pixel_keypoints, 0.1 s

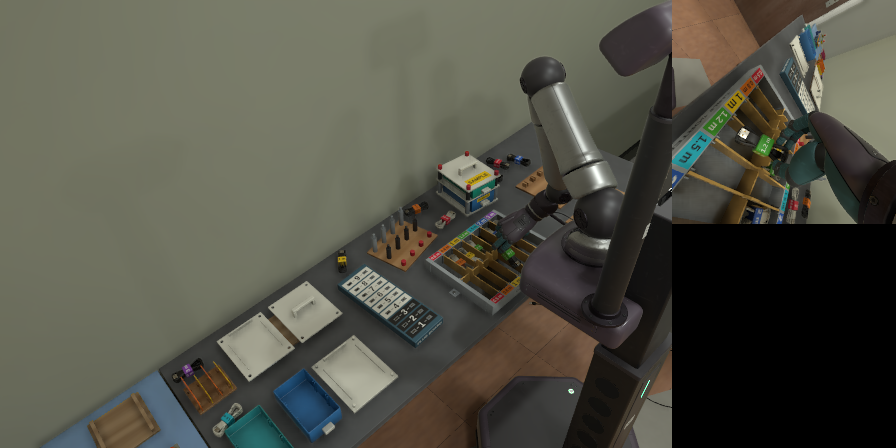R 507 62 1636, -15 43 89, -80 47 -37, 23, tips 14 29 124, 23 66 126, 6 67 125, -10 43 56, -22 42 51. Base. Camera 1298, -12 -74 -66

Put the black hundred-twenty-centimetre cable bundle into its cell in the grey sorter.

R684505502669527500663534504t503526490i498485495m500487494r500499500l500500500 B500500500
